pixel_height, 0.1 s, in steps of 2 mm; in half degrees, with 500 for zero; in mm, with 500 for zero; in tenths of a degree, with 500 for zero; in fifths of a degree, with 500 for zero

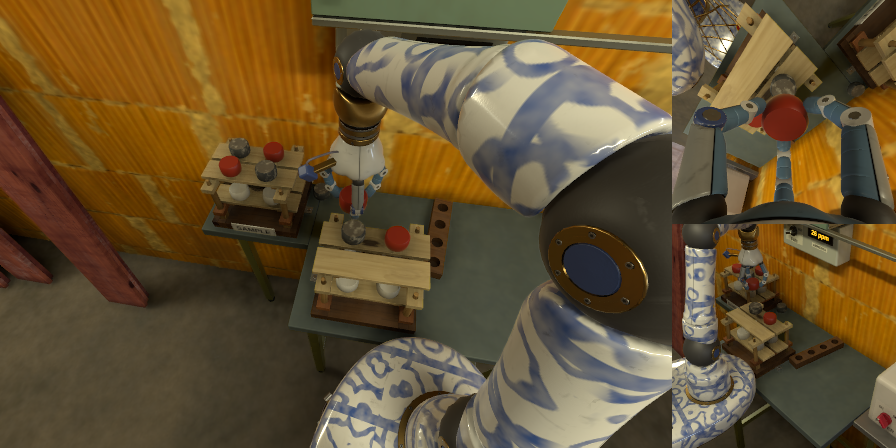R 33 451 374, -1 100 0, -4 0 100, 49, tips 0 -32 147, 29 17 147, -29 16 146. Base. Head 18 55. Camera 1556, 0 82 57, 100 0 0

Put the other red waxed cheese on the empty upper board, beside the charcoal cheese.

R351217551499487500485t500504498i495498499m505497498 B500500500
